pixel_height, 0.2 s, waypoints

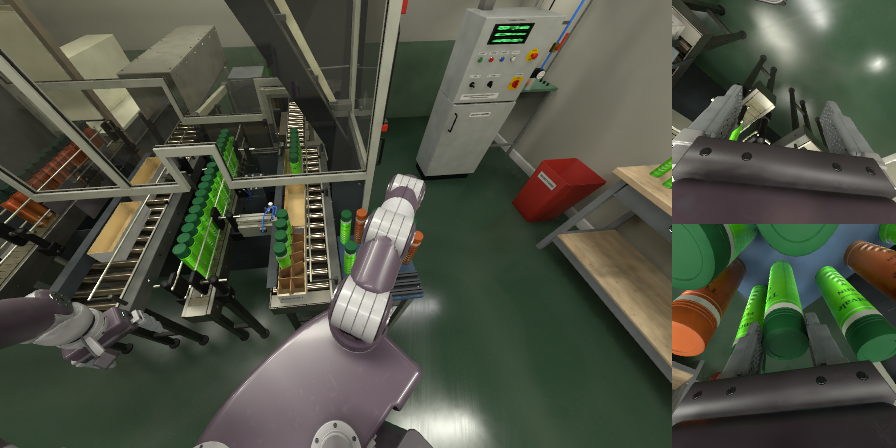R 276 822 632, 6 99 15, -91 0 41, 51. L -484 599 105, 0 100 0, -71 0 -71, 94. Base. Head -45 52. Camera 1040, 0 79 61, 100 0 0

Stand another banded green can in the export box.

R398215288500499500490 L133342441500500500500 B500500500
